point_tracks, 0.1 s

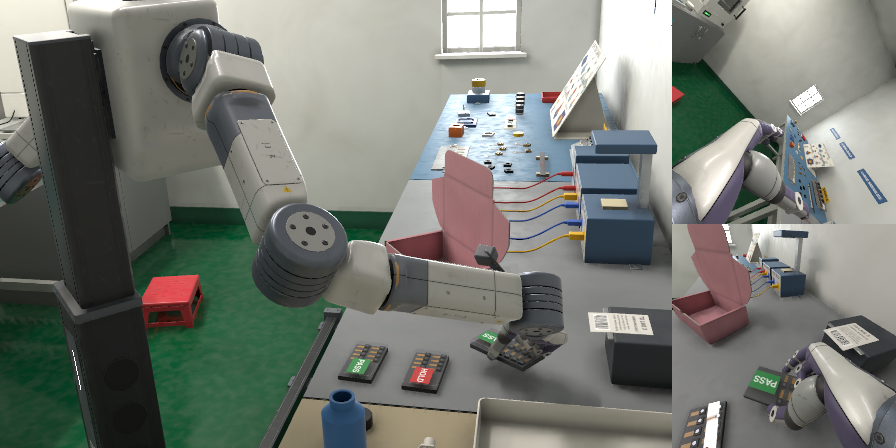R 270 190 1172, -31 64 70, 77 -27 58, 32, tips 15 14 124, 15 79 125, 7 43 65, -9 40 58, -21 40 53. L -335 -353 1812, 97 -14 20, 23 25 -94, 96, tips 15 12 123, 21 -106 124, 4 -106 125, -13 -107 122, -28 -104 102. Base. Camera 657, -6 -93 -35
0: (546.0, 300.7, 1.088)
1: (496.5, 350.3, 1.157)
2: (517.7, 338.2, 1.188)
3: (0.015, 0.014, 0.124)
4: (0.015, 0.079, 0.125)
5: (0.007, 0.043, 0.065)
6: (-0.009, 0.040, 0.058)
7: (-0.021, 0.040, 0.053)
10: (146.4, 82.5, 1.788)
11: (198.4, 78.8, 1.757)
12: (195.6, 75.7, 1.866)
13: (0.015, 0.012, 0.123)
14: (0.021, -0.106, 0.124)
15: (0.004, -0.106, 0.125)
16: (-0.013, -0.107, 0.122)
17: (-0.028, -0.104, 0.102)
base: (0.000, 0.000, 0.000)

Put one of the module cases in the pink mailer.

0: (528.8, 274.1, 1.121)
1: (486.0, 321.2, 1.198)
2: (501.9, 313.8, 1.217)
3: (0.017, 0.034, 0.120)
4: (0.017, 0.058, 0.121)
5: (0.007, 0.044, 0.063)
6: (-0.010, 0.041, 0.057)
7: (-0.021, 0.041, 0.052)
10: (146.4, 82.5, 1.788)
11: (198.3, 78.9, 1.758)
12: (195.5, 75.7, 1.867)
